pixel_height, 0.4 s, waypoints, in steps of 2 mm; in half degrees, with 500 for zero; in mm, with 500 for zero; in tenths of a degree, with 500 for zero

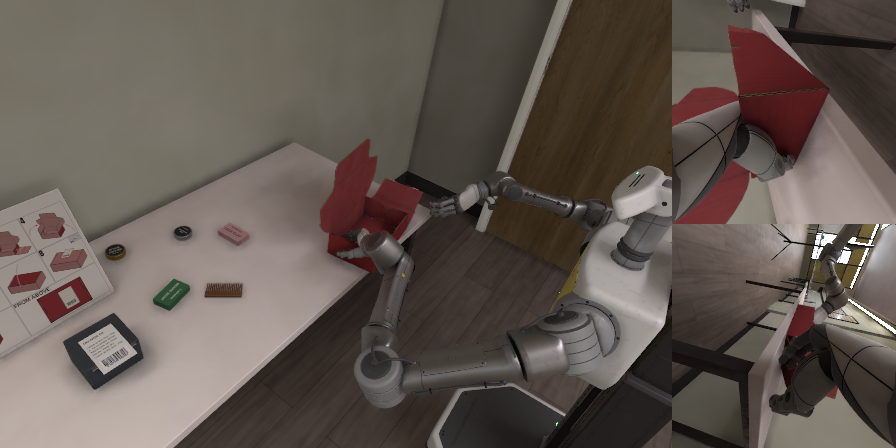R 443 940 1315, -79 46 41, -48 -4 -88, 51, tips 13 17 134, 25 84 135, 6 85 135, -11 86 131. L 100 942 1043, -73 64 26, -40 -10 -91, 5, tips 17 -40 132, 25 -61 135, 6 -61 135, -11 -62 130. Base. Camera 1748, 6 62 78, 100 -9 0

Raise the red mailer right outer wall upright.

R430202403503501502501t500500500i500500500m500500500r500500500 L338254395502499508495t504464480i496523489m499513493r500505499 B500500500
